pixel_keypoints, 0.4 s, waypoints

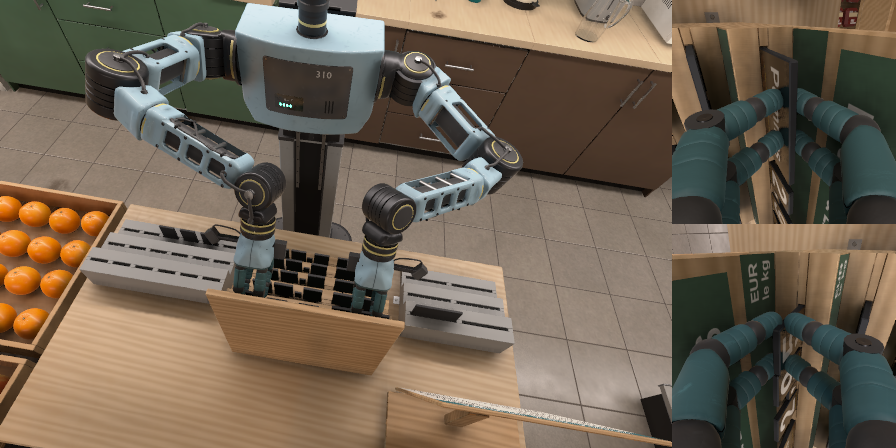R -158 132 716, -16 88 45, 6 -45 89, 0, tips 19 -9 132, 19 8 130, -19 7 130, -19 -9 132. L 53 168 714, -15 88 45, -10 44 -89, 1, tips 19 9 131, 19 -8 130, -19 -7 130, -19 10 131. Base. Camera 1754, 9 -57 -82

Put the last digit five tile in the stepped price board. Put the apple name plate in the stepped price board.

R421524507414611498418600505t500514493i500484493m500484492r500521489 L538554508526638506526630500t500487494i500516492m500515492r500481490 B500500500
